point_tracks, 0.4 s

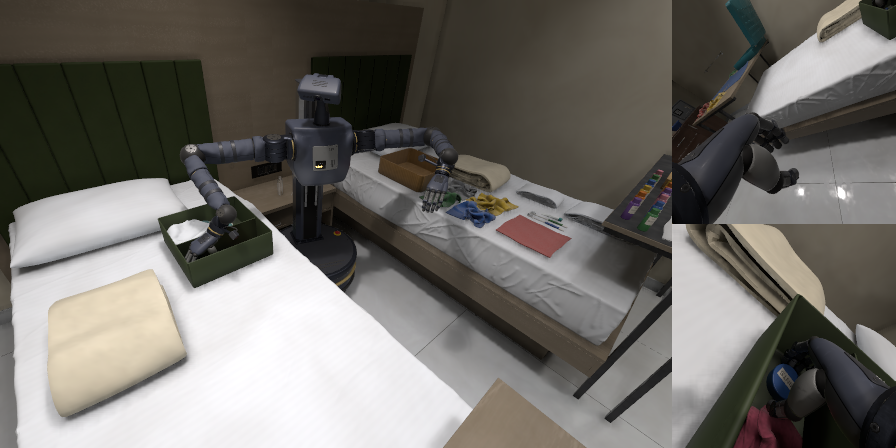R -499 163 1193, -13 85 52, -75 26 -61, 61, tips 15 8 124, 21 84 126, 4 84 125, -13 85 122, -28 87 110. L 372 -71 1287, -15 90 42, 45 -32 84, 40, tips 15 -19 124, 21 -75 125, 4 -74 125, -12 -75 121, -27 -77 109. Base. Camera 1437, 7 -83 -56
0: (200.2, 240.2, 1.131)
1: (213.6, 262.6, 1.217)
2: (192.1, 269.9, 1.168)
3: (0.015, 0.008, 0.124)
4: (0.021, 0.084, 0.126)
5: (0.004, 0.084, 0.125)
6: (-0.013, 0.085, 0.122)
7: (-0.028, 0.087, 0.110)
10: (434.3, 177.6, 1.237)
11: (427.5, 203.7, 1.312)
12: (424.5, 207.7, 1.262)
13: (0.015, -0.019, 0.124)
14: (0.021, -0.075, 0.125)
15: (0.004, -0.074, 0.125)
16: (-0.012, -0.075, 0.121)
17: (-0.027, -0.077, 0.109)
base: (0.000, 0.000, 0.000)

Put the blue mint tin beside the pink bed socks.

0: (199.5, 238.0, 1.125)
1: (213.3, 260.5, 1.212)
2: (190.8, 268.0, 1.161)
5: (0.005, 0.089, 0.125)
6: (-0.012, 0.085, 0.122)
10: (434.3, 177.6, 1.236)
11: (427.5, 203.7, 1.312)
12: (424.4, 207.7, 1.262)
14: (0.020, -0.075, 0.125)
15: (0.004, -0.075, 0.125)
